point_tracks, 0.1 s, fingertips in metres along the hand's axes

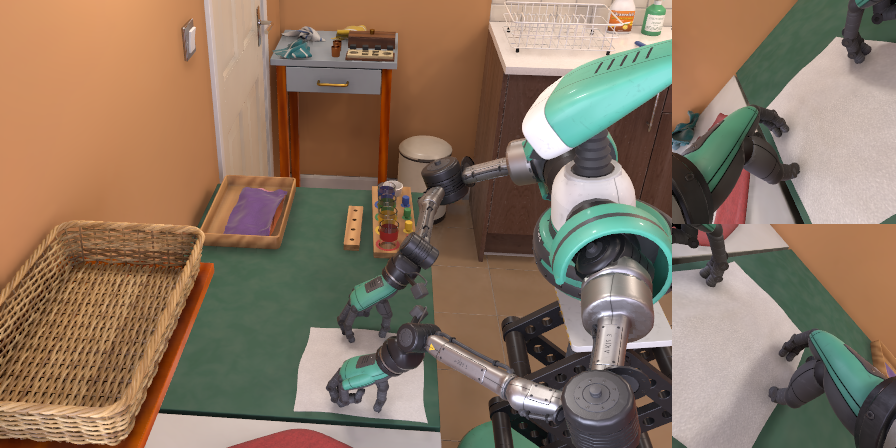R 65 234 1523, -1 86 52, -99 5 -10, 51, tips 14 14 124, 23 80 125, 6 80 125, -10 40 66, -22 39 59. L 45 337 1352, -1 86 52, 96 15 -24, 52, tips 15 -13 124, 24 -80 125, 6 -80 125, -10 -40 66, -21 -39 59. Base. Camera 1782, 1 -86 -52
0: (367.3, 287.0, 1.461)
1: (382.1, 331.5, 1.526)
2: (349.1, 333.7, 1.519)
3 thumb: (0.014, 0.014, 0.124)
4 index: (0.023, 0.080, 0.125)
5 middle: (0.006, 0.080, 0.125)
6 ring: (-0.010, 0.040, 0.066)
7 little: (-0.022, 0.039, 0.059)
10: (360.6, 352.5, 1.290)
11: (377.4, 404.9, 1.343)
12: (340.7, 396.7, 1.360)
13 thumb: (0.015, -0.013, 0.124)
14 index: (0.024, -0.080, 0.125)
15 middle: (0.006, -0.080, 0.125)
16 ring: (-0.010, -0.040, 0.066)
17 little: (-0.021, -0.039, 0.059)
base: (0.000, 0.000, 0.000)

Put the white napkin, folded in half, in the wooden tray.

0: (366.9, 288.7, 1.463)
1: (382.0, 332.9, 1.529)
2: (349.2, 335.3, 1.522)
3 thumb: (0.015, 0.016, 0.125)
4 index: (0.023, 0.077, 0.126)
5 middle: (0.006, 0.078, 0.126)
6 ring: (-0.010, 0.040, 0.065)
7 little: (-0.021, 0.039, 0.060)
10: (360.2, 353.9, 1.291)
11: (376.9, 406.0, 1.345)
12: (341.2, 398.2, 1.362)
13 thumb: (0.015, -0.017, 0.124)
14 index: (0.024, -0.078, 0.125)
15 middle: (0.006, -0.078, 0.125)
